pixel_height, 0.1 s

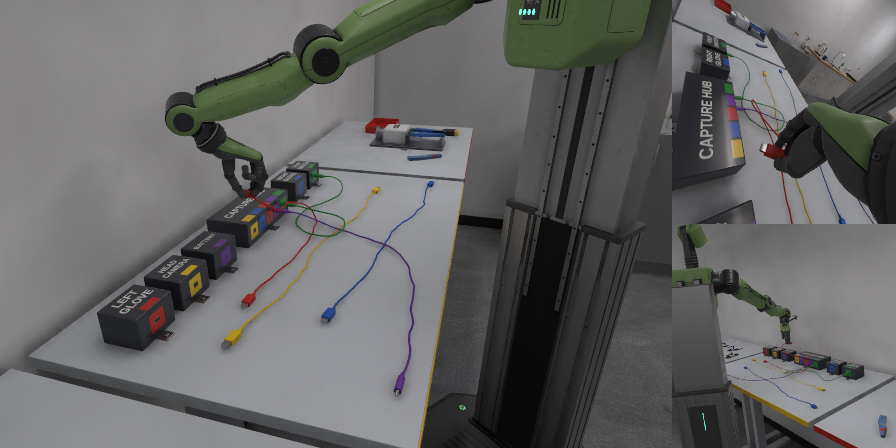R -199 360 977, 7 100 3, 84 -8 53, 9, tips 15 34 124, 24 60 125, 6 57 125, -10 42 56. Base. Camera 517, 0 41 91, 100 1 0

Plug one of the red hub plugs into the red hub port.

R257200122501488498491t502518493i498490497m500492496r500500500 B500500500
